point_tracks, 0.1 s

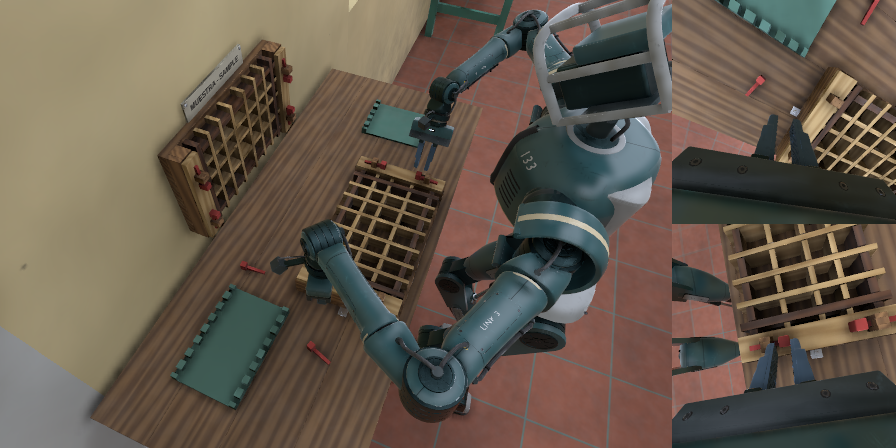R 243 -168 1269, -19 87 46, -92 -32 21, 19. L -28 150 961, -1 58 81, 13 -80 58, 18. Base. Camera 1039, 1 -59 -81
0: (433.2, 122.5, 1.214)
1: (427.4, 165.6, 1.265)
2: (414.2, 161.6, 1.273)
10: (321.2, 264.5, 0.864)
11: (323.2, 285.1, 0.972)
12: (320.6, 300.9, 0.950)
base: (0.000, 0.000, 0.000)

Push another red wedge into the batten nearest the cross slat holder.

0: (432.4, 118.9, 1.215)
1: (426.7, 161.5, 1.270)
2: (413.6, 157.6, 1.278)
10: (317.5, 261.1, 0.873)
11: (318.9, 277.1, 0.988)
12: (314.4, 301.7, 0.953)
